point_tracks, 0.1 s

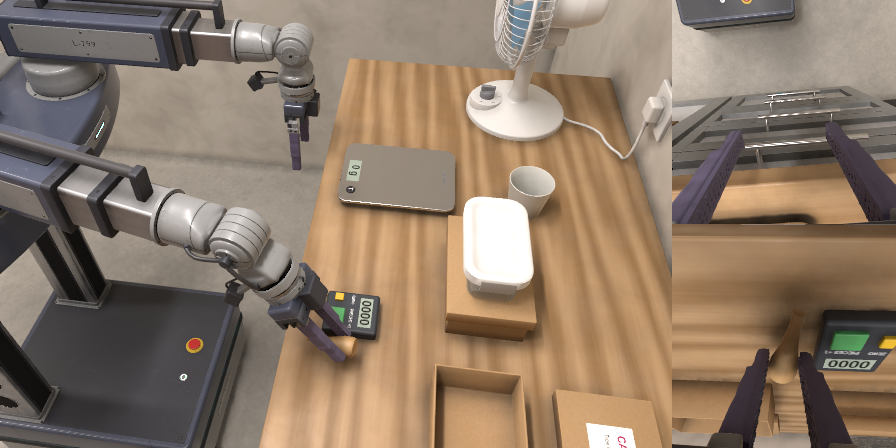R 5 174 853, 52 66 55, 23 -72 65, 28. L -72 -153 1202, 0 67 74, 14 -73 67, 80. Camera 1690, 0 -67 -74
0: (292.5, 293.5, 0.787)
1: (334.6, 356.2, 0.837)
2: (341.9, 328.1, 0.869)
10: (296.9, 100.4, 1.113)
11: (304.1, 133.4, 1.235)
12: (295.3, 164.8, 1.168)

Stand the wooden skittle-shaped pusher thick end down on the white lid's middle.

0: (287.9, 290.6, 0.787)
1: (334.7, 352.4, 0.833)
2: (342.1, 325.7, 0.862)
